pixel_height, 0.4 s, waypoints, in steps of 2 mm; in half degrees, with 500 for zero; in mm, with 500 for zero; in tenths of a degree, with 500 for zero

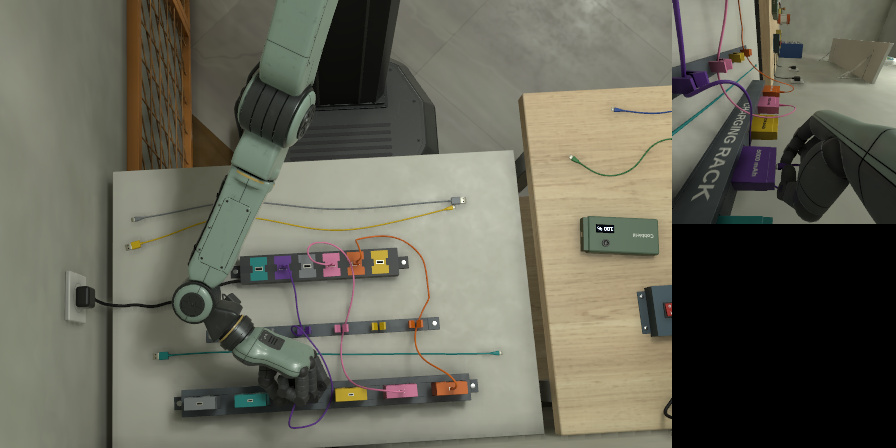R -56 1311 -55, 20 51 -84, 95 -30 5, 0, tips 18 50 125, 25 66 131, 8 54 75, -14 52 68. Base. Camera 2269, 0 98 20, 100 0 0

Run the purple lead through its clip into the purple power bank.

R300406475501501494500t506511495i502484491m500500500r500499500 B500500500
